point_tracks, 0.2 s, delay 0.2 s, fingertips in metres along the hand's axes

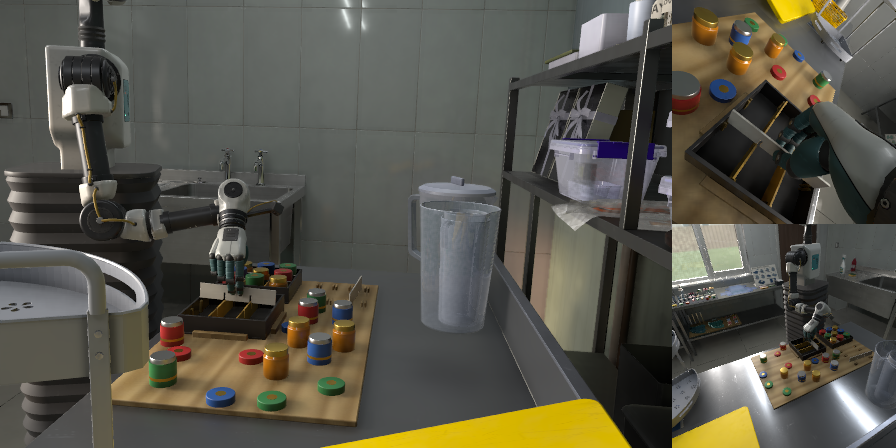R -218 145 1276, 1 99 14, 4 14 -99, 0, tips 16 41 124, 21 55 125, 5 52 123, -10 40 66, -22 39 59. Base. Camera 1253, 3 -98 -18
0: (234.9, 234.9, 1.259)
1: (237.4, 287.0, 1.286)
2: (236.2, 289.3, 1.266)
3 thumb: (0.016, 0.041, 0.124)
4 index: (0.021, 0.055, 0.125)
5 middle: (0.005, 0.052, 0.123)
6 ring: (-0.010, 0.040, 0.066)
7 little: (-0.022, 0.039, 0.059)
base: (0.000, 0.000, 0.000)

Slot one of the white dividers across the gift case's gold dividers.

0: (234.8, 231.0, 1.258)
1: (237.4, 283.3, 1.285)
2: (236.2, 285.6, 1.265)
3 thumb: (0.016, 0.055, 0.119)
4 index: (0.021, 0.048, 0.122)
5 middle: (0.005, 0.046, 0.120)
6 ring: (-0.010, 0.040, 0.067)
7 little: (-0.021, 0.039, 0.059)
